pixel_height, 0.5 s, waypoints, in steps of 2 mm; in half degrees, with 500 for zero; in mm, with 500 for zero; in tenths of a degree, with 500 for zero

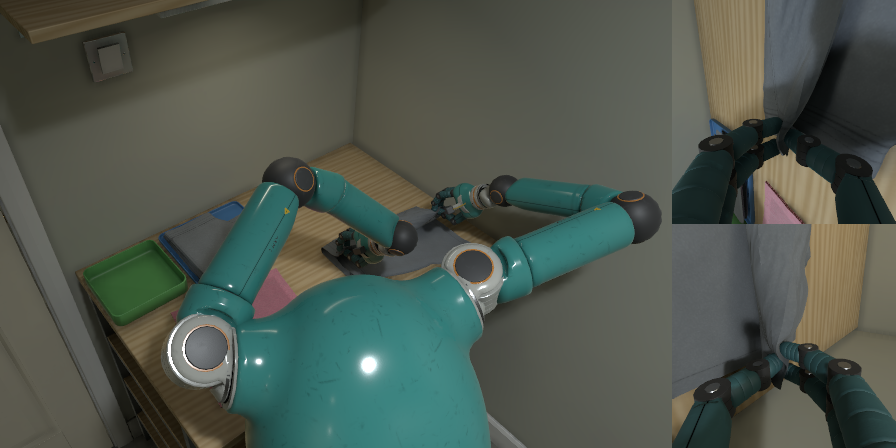R 311 945 1110, -44 71 55, -45 -70 55, 0, tips 0 -9 145, 12 3 147, -12 4 147. L 66 967 968, -44 71 55, 44 70 -56, 0, tips 0 8 145, 12 -9 147, -12 -8 147. Base. Camera 1820, 3 67 74, 100 -4 0

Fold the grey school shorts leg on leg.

R445222422500500500501t500523487i500482490m500481490 L348254421t500476486i500520490m500520489
